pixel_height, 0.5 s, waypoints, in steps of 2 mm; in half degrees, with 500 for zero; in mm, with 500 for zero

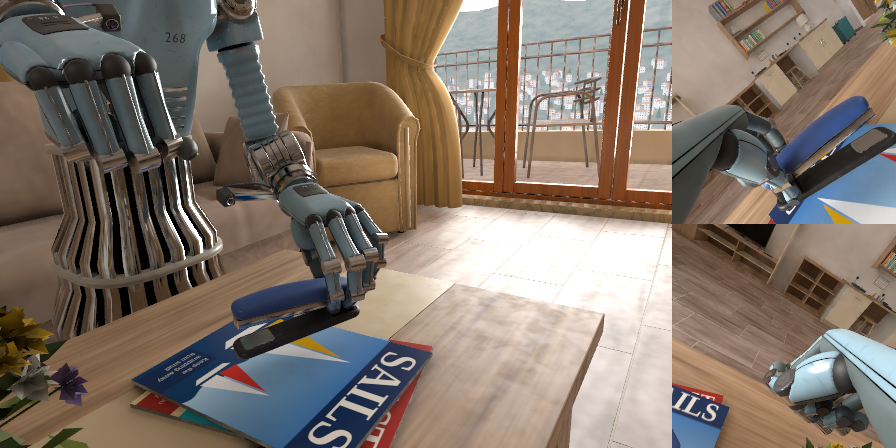R -148 57 365, 10 99 11, 74 0 -67, 0, tips 43 103 99, 17 70 62, 5 62 69, -10 58 62, -22 58 57. L -19 223 503, 11 97 -22, -42 24 88, 25, tips 17 -71 127, 26 -112 128, 6 -112 128, -11 -104 123, -28 -108 106. Camera 747, -2 27 96, 100 6 0

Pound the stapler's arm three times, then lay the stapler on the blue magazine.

R143182346499502500500t500500499i499500501m500501499r500500500l500501501 L316308254500501501485t501486496i498517495m500511496r500500500l500500500
